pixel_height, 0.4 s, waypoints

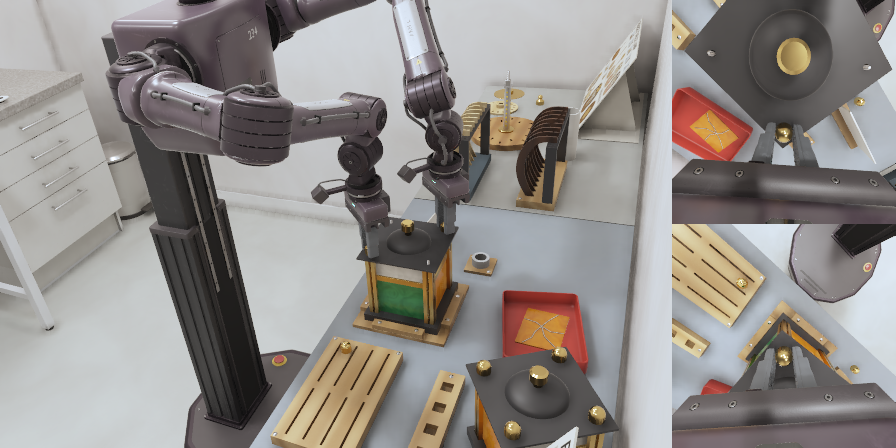R -7 694 1016, 0 100 0, -34 0 94, 21. L 151 694 1075, -1 100 0, -34 0 94, 21. Base. Camera 882, -6 53 85, 99 11 0

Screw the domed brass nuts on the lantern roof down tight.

R369246187500533500515 L445223187500533499515 B500500500
